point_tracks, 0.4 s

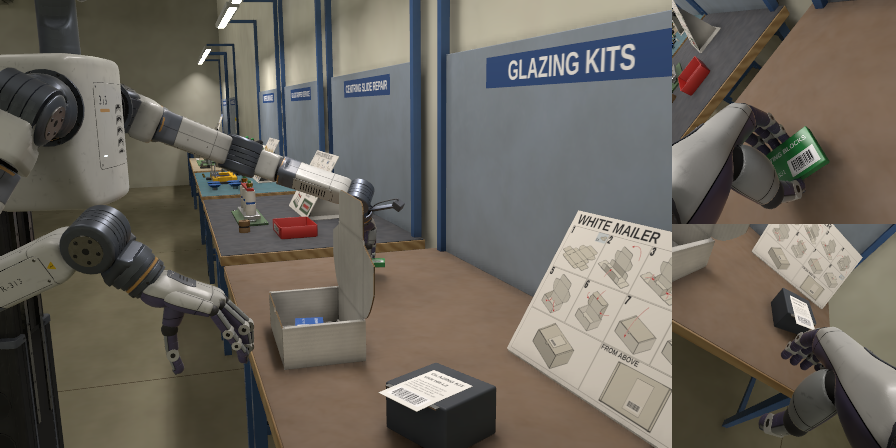R -174 183 882, 16 96 21, 96 -20 18, 73, tips 15 3 124, 21 91 125, 4 91 125, -13 91 122, -28 93 108. L 93 101 1779, 3 98 19, -13 19 -97, 45, tips 16 -15 124, 20 -75 125, 3 -75 125, -13 -74 121, -28 -71 110. Base. Camera 480, -3 -98 -18
0: (190.6, 273.2, 0.857)
1: (175.0, 363.6, 0.874)
2: (242.0, 347.6, 0.891)
3: (0.015, 0.003, 0.124)
4: (0.021, 0.091, 0.125)
5: (0.004, 0.091, 0.125)
6: (-0.013, 0.091, 0.122)
7: (-0.028, 0.093, 0.108)
10: (367.5, 216.8, 1.757)
11: (367.6, 262.0, 1.748)
12: (369.4, 256.3, 1.811)
13: (0.016, -0.015, 0.124)
14: (0.020, -0.075, 0.125)
15: (0.003, -0.075, 0.125)
16: (-0.013, -0.074, 0.121)
17: (-0.028, -0.071, 0.110)
base: (0.000, 0.000, 0.000)

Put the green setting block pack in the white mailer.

0: (189.9, 273.1, 0.858)
1: (174.2, 363.5, 0.874)
2: (241.5, 347.4, 0.891)
10: (350.7, 205.4, 1.686)
11: (349.7, 251.8, 1.686)
12: (355.0, 247.3, 1.733)
13: (0.016, -0.033, 0.122)
14: (0.020, -0.065, 0.124)
15: (0.004, -0.067, 0.123)
16: (-0.013, -0.072, 0.121)
17: (-0.028, -0.070, 0.110)
